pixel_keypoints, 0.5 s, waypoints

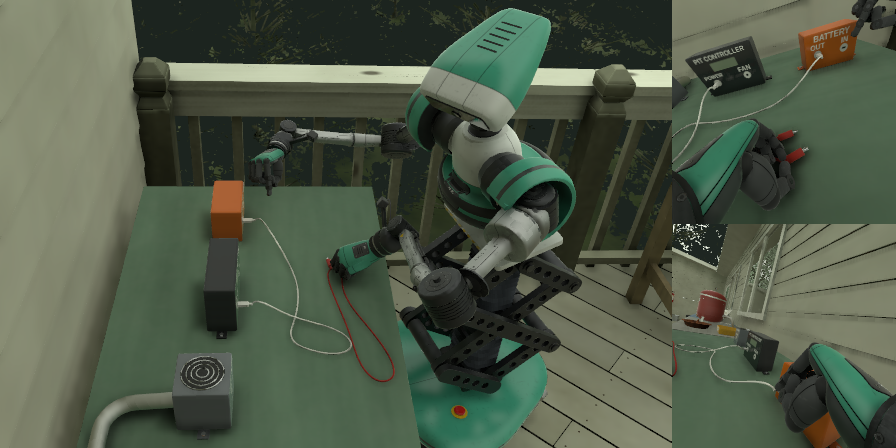R -184 -88 1932, -1 98 -17, -49 -16 -86, 0, tips 21 44 80, 17 46 124, 6 44 75, -10 40 66, -22 38 60. L 25 115 1849, -16 51 84, 96 -10 25, 0, tips 18 -36 105, 19 -51 107, 7 -44 72, -10 -41 64, -21 -39 58. Base. Camera 1933, 5 -79 -61

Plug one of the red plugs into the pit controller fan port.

R433387500434451500430449500t500500500i500501501m500500500r500500500l500500501 L517528497514560498504562497t501487493i503512493m500500494r500500495l501500496 B500500500
